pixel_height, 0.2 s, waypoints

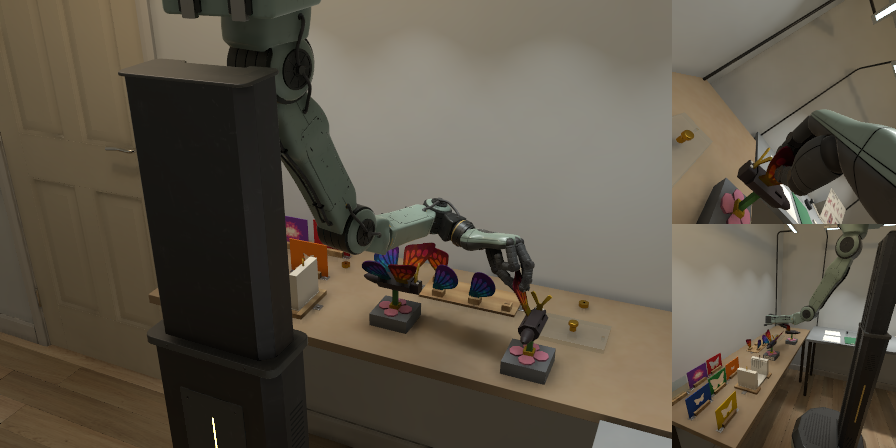R 388 838 1451, 32 75 -58, 74 -58 -34, 0, tips 17 48 147, 30 63 150, 7 64 149, -14 52 67. Base. Camera 1015, -2 42 91, 100 4 0

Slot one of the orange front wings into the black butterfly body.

R520287171500500500500t502524490i497486494m500488494r500500500 B500500500
